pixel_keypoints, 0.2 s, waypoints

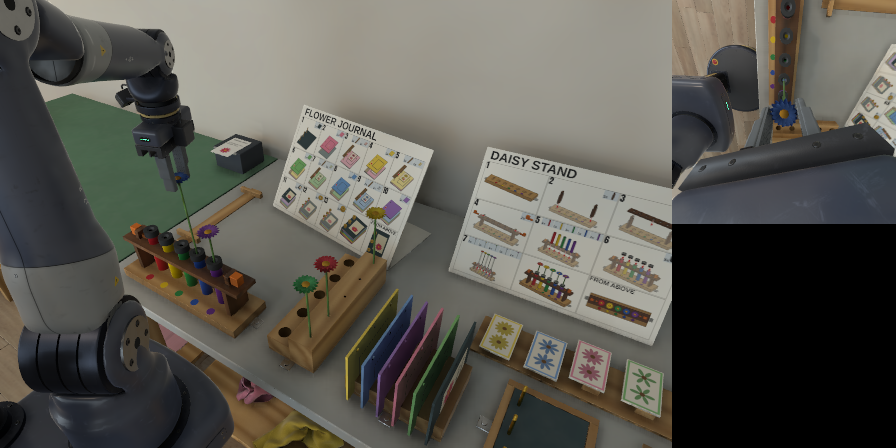R -292 -84 809, -1 79 62, 22 -60 77, 35. Base. Camera 727, -2 -80 -60

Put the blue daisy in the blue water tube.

R331365526339462527352441520 B500500500
